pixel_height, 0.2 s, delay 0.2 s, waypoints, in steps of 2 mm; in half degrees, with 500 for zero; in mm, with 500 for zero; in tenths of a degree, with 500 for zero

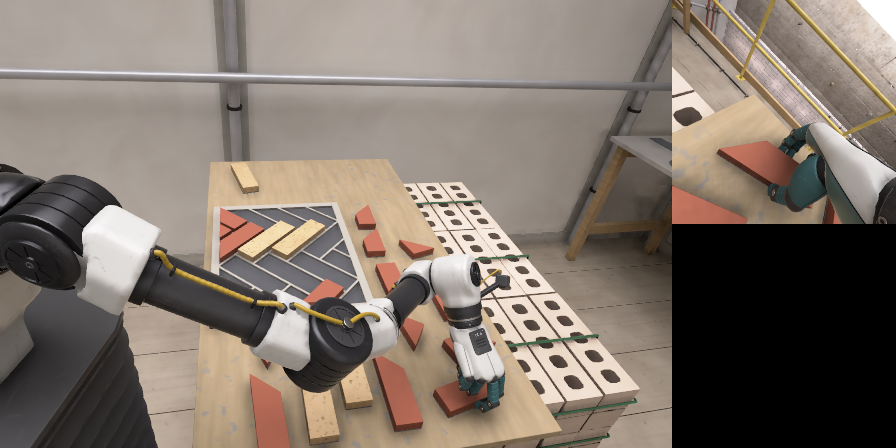R 313 695 502, 0 100 0, 42 0 -91, 43, tips 15 17 124, 23 76 125, 6 76 125, -10 40 61, -21 39 55. Base. Camera 1616, 5 57 82, 100 -8 0

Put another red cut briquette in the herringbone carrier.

R473385464500500500486t503533490i498481496m500483495r500500498l500501497 B500500500
